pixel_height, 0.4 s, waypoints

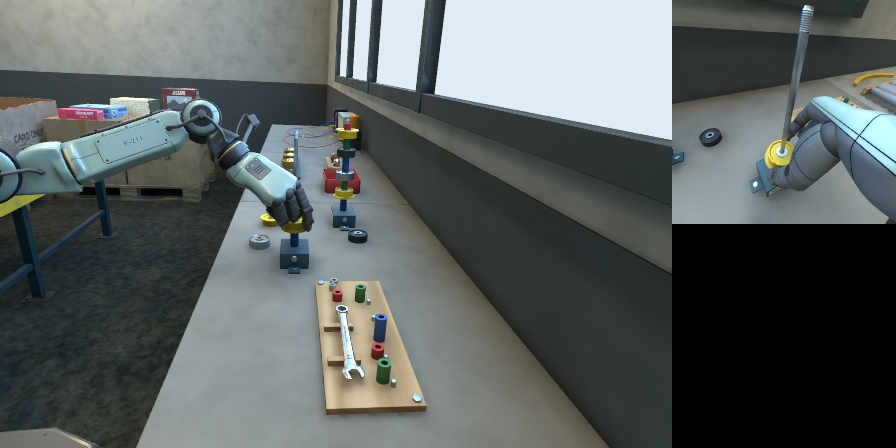R -73 298 812, 31 88 35, 76 0 -65, 34, tips 19 19 149, 19 91 150, 8 54 76, -13 52 68. Camera 394, 2 35 94, 100 -5 0

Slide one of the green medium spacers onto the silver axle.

R293218098500500501506t500496500i500505500m499499512r500497510
